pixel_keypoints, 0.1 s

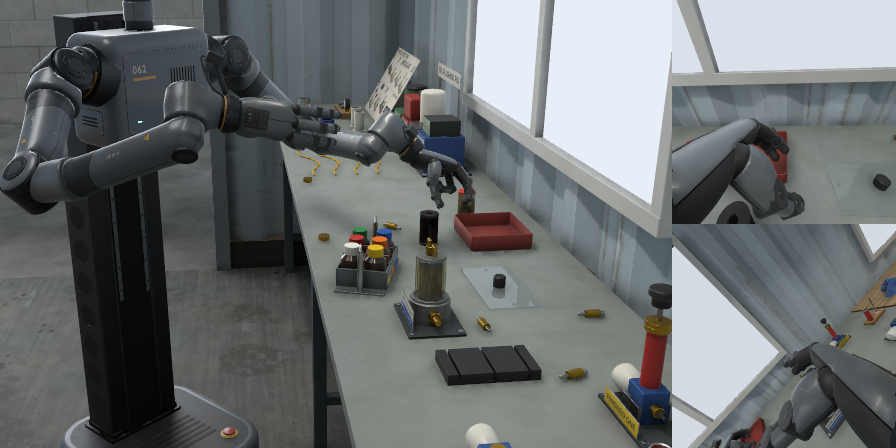R -51 -192 1438, 57 -5 82, 80 26 -54, 96, tips 17 -13 122, 29 106 123, 6 107 125, -18 107 121. L 271 -57 1868, 25 95 -20, -90 16 -41, 58, tips 16 -9 124, 27 -84 125, 6 -84 125, -13 -40 66. Base. Camera 692, 0 -94 -33

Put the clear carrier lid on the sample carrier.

R427331500 L601390500601466500630458500t500500500i500500500m500500500r500500500 B500500438
